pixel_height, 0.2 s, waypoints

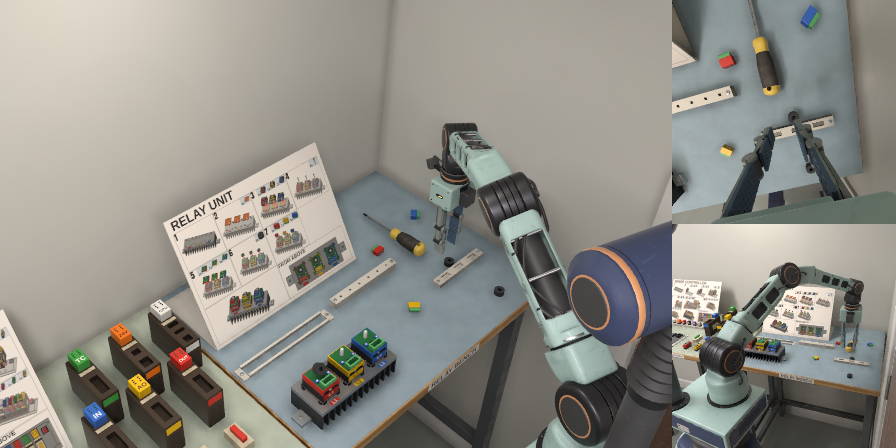R 302 1293 1451, 2 100 -2, 71 0 71, 36. Base. Camera 1382, 2 65 76, 100 -4 0

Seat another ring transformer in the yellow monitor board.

R448241067502500501500
